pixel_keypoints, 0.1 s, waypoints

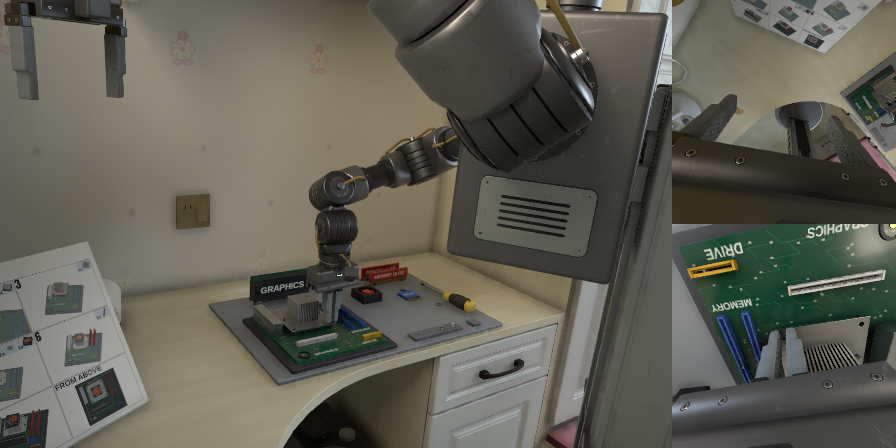R -13 206 1243, -6 96 28, -81 11 -57, 8. L -302 -158 642, -7 96 27, 41 -22 88, 110. Base. Camera 1351, 7 -96 -27

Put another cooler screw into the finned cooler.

R497561500499633502487638498 L234136500 B500500500
